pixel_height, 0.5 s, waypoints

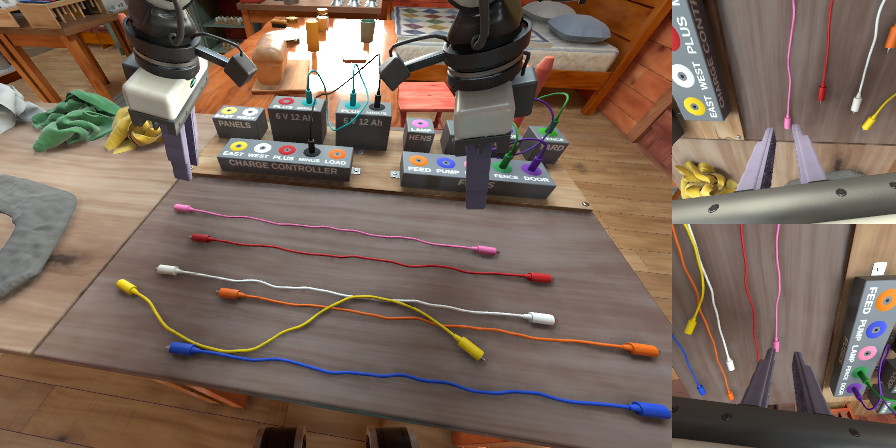R 202 253 284, 34 94 1, 29 -11 95, 25. L -248 261 359, -33 94 11, -2 11 -99, 25. Base. Head 0 49. Camera 378, 0 75 66, 100 0 0

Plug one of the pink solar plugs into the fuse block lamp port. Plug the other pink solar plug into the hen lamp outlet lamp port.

R479231049481488478500 L185194048490516526500 B500500500
